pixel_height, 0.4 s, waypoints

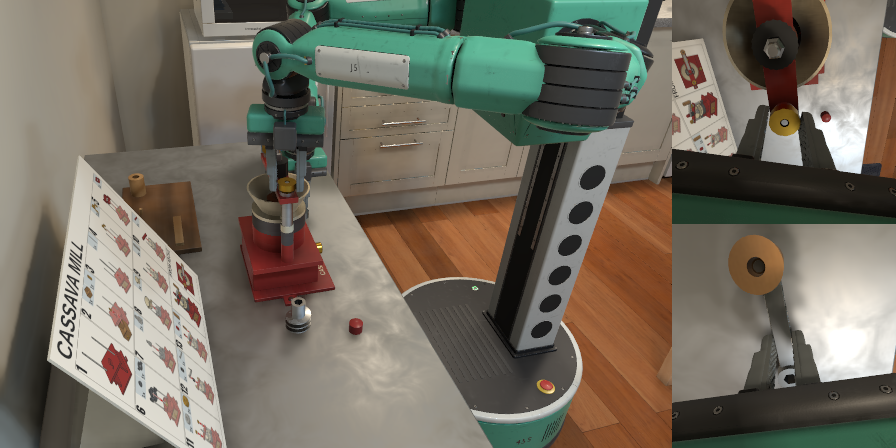R -54 643 1060, 0 100 1, 96 0 29, 17. L -58 431 771, 0 100 1, 100 0 1, 31. Camera 655, 3 55 84, 100 -5 0

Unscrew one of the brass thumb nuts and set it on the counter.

R297202012499500501519 L286181225499431500469
